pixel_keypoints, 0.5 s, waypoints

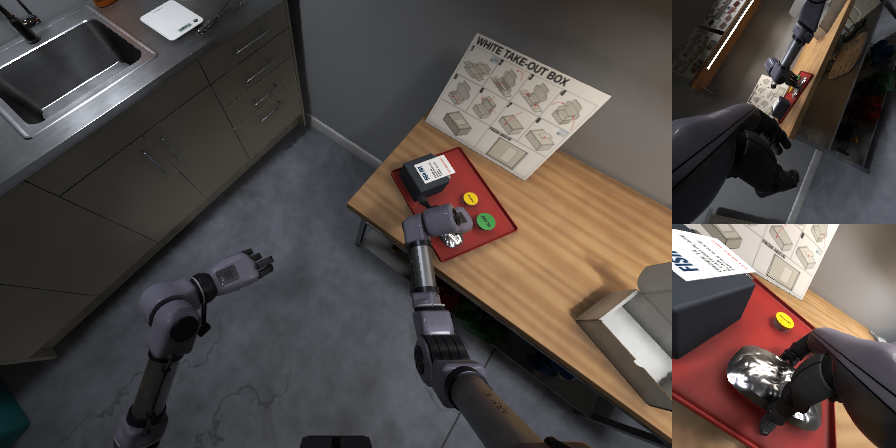R 356 4 846, 2 35 94, 91 -40 13, 82, tips 15 -2 125, 25 94 128, 5 96 125, -11 40 66, -27 37 59. L -198 114 670, 14 -8 99, -91 39 16, 31, tips 15 -24 124, 22 -69 125, 5 -70 125, -11 -40 66, -27 -38 59. Base. Head 0 69. Camera 808, 0 -36 -93

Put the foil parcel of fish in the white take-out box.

R623479500597508502617493498t501504499i499488498m500494500r500500500l500500500 L399585500414570501433557499t500501500i500500500m500500500r500500501l500500500 B500500500 E501500
